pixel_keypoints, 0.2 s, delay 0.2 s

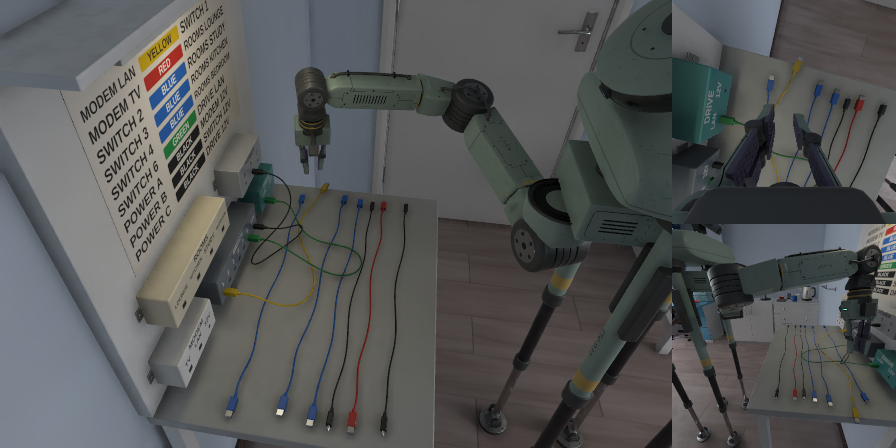R -59 -158 1260, -2 55 83, 100 -5 6, 24. Base. Camera 894, 0 -75 -67

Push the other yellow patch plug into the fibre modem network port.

R479379564474422562490424557 B500500500
